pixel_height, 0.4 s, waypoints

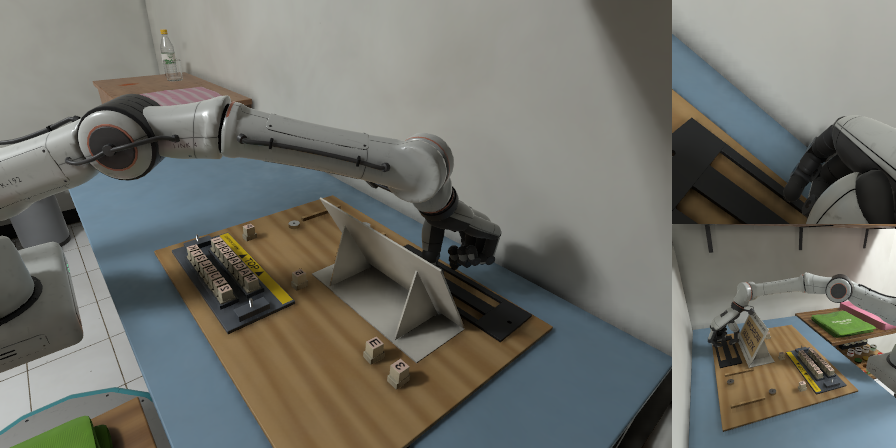R 220 475 635, 3 100 -5, 78 1 62, 15, tips 24 41 154, 24 93 156, 9 61 105, -14 57 94, -31 55 85. Base. Camera 511, 0 49 87, 100 0 0

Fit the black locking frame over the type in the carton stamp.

R444284010500500500501t500500500i500500500m500500500l500500500 B500500500
